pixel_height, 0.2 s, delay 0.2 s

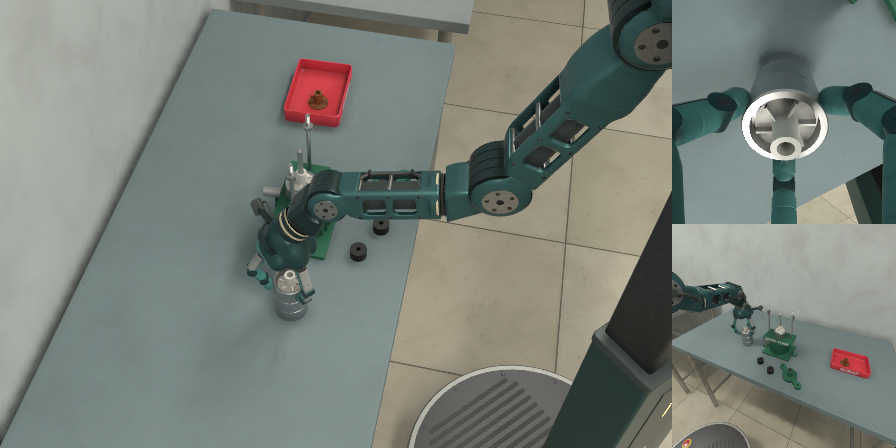R -83 1276 851, 0 100 0, 100 0 8, 54, tips 0 -35 152, 31 18 152, -30 17 152. Base. Camera 1363, 0 79 61, 100 0 0

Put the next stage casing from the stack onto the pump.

R287266133500492500485t500522492i474485489m526485487 B500500500
